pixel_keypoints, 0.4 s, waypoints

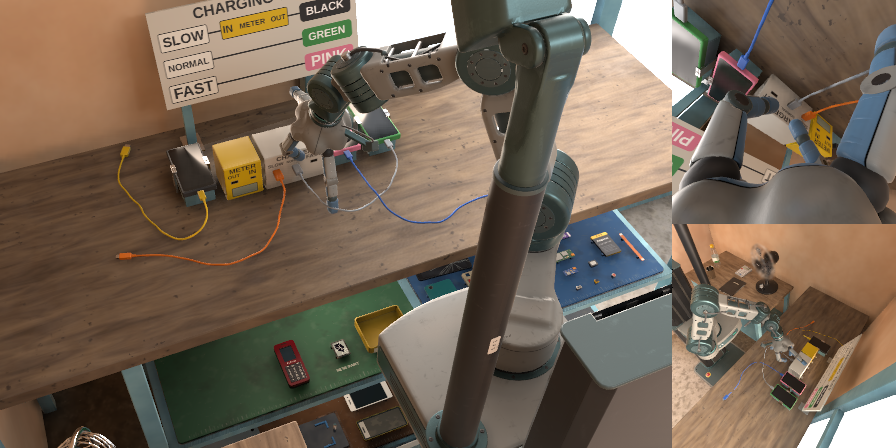R -45 -139 1504, -17 33 93, -94 23 -25, 27, tips 0 -22 157, 124 0 138, 0 23 158, -124 0 138. Base. Camera 1123, 0 -68 -74

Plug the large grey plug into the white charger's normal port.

R539351496539401492518395498t500500500i501500500m500499500r500500500 B500500500
